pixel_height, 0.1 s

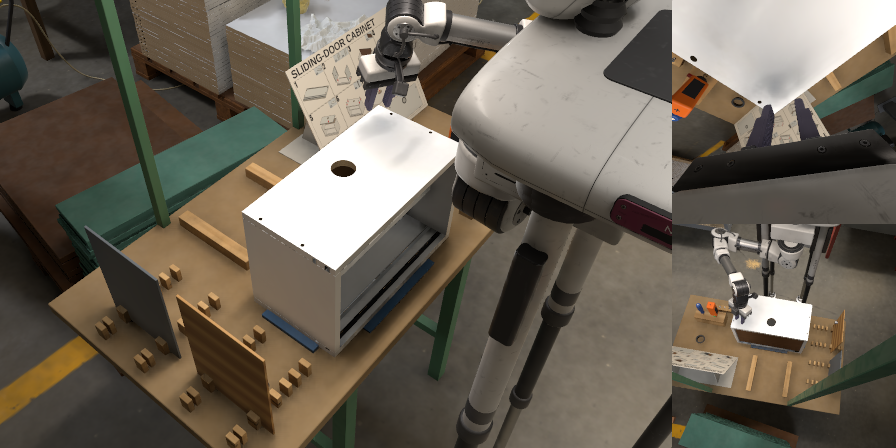R 90 792 1100, -15 96 23, -93 -5 -37, 30. Base. Camera 1114, 0 72 69, 100 -1 0

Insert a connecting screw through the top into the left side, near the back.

R385094325505481500496
